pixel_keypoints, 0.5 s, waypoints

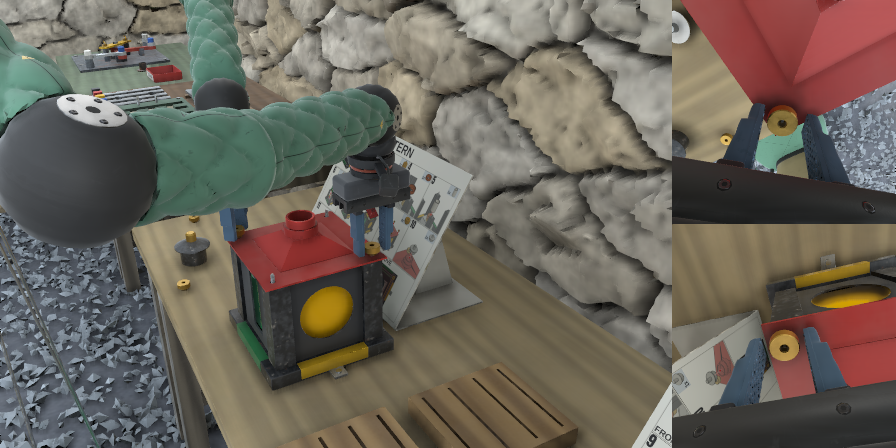R 57 32 999, 3 90 43, -89 22 -40, 36. L -169 6 1070, 3 90 43, -28 42 -86, 36. Camera 660, -4 -90 -43

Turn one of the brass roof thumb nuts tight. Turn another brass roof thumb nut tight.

R534422499534516513536541485 L392404500411511507390498494
